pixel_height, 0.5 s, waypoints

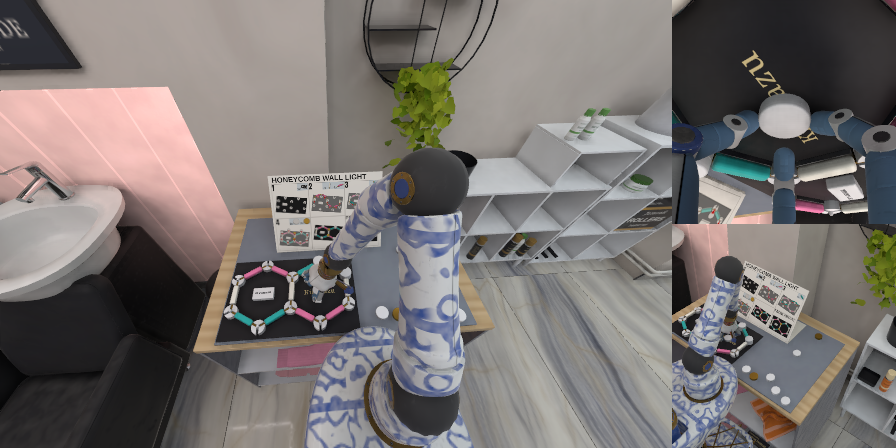R -71 711 367, -31 94 15, -80 -17 -58, 37, tips 0 -31 146, 26 17 147, -14 8 142. Base. Head -4 47. Camera 748, 0 73 68, 100 0 0

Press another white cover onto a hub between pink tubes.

R314285037500500500521t500492500i506503500m485508503 B500500500 E499500
